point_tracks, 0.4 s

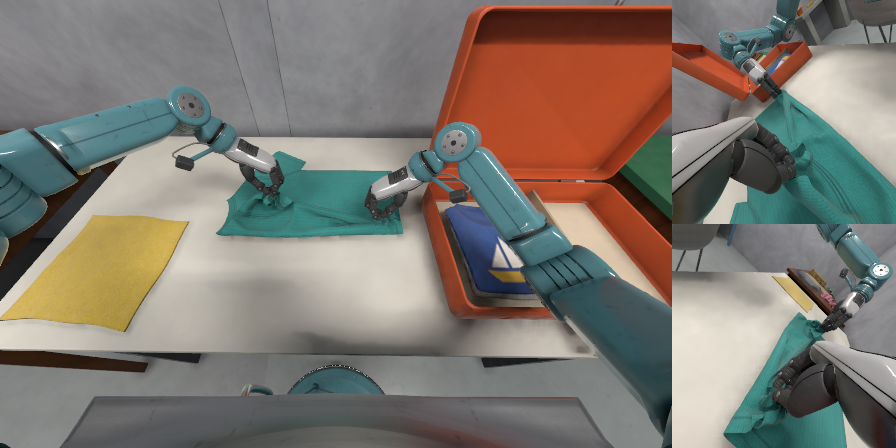R 115 -24 555, 1 58 81, -100 -3 3, 0, tips 16 44 122, 22 57 125, 4 55 123. L -171 -84 564, 0 58 81, -100 2 -2, 0, tips 17 -44 122, 21 -57 125, 5 -52 122. Base. Head 0 54. Camera 491, 0 -58 -81
0: (390.9, 177.1, 0.458)
1: (385.4, 213.4, 0.555)
2: (377.3, 213.2, 0.556)
3: (0.016, 0.044, 0.122)
4: (0.022, 0.057, 0.125)
5: (0.004, 0.055, 0.123)
10: (252.8, 149.1, 0.467)
11: (263.0, 189.7, 0.564)
12: (271.0, 189.6, 0.564)
13: (0.017, -0.044, 0.122)
14: (0.021, -0.057, 0.125)
15: (0.005, -0.052, 0.122)
base: (0.000, 0.000, 0.000)
head: (0.001, 0.951)

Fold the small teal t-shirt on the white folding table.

0: (389.3, 178.3, 0.472)
1: (384.2, 213.4, 0.569)
2: (376.3, 213.1, 0.570)
3: (0.021, 0.077, 0.101)
4: (0.019, 0.031, 0.111)
5: (0.005, 0.045, 0.118)
10: (257.8, 153.8, 0.498)
11: (266.6, 191.4, 0.595)
12: (274.1, 191.2, 0.596)
13: (0.021, -0.076, 0.102)
14: (0.019, -0.032, 0.112)
15: (0.005, -0.044, 0.118)
head: (-0.001, 0.950)
